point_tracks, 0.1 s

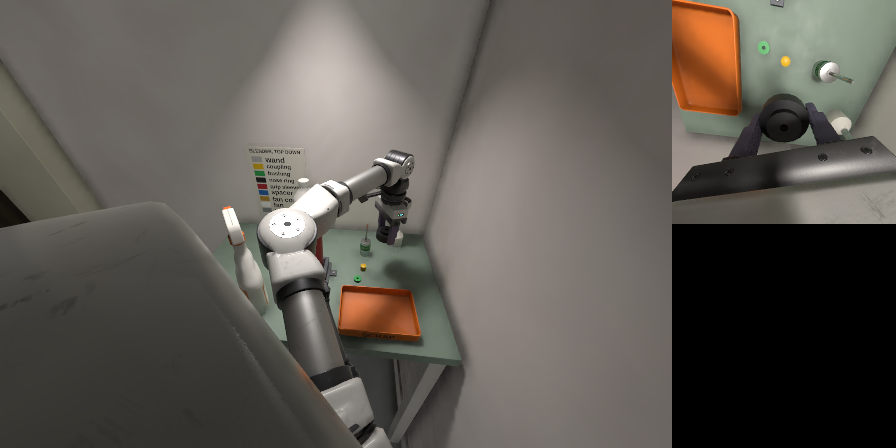R 156 32 701, -1 82 57, -27 -55 79, 59. Base. Head 46 35. Camera 1479, 0 -82 -57
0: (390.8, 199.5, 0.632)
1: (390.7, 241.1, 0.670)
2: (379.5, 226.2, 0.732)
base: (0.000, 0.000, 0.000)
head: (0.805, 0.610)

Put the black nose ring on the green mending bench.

0: (403.3, 210.5, 0.656)
1: (400.4, 249.2, 0.697)
2: (392.8, 235.6, 0.753)
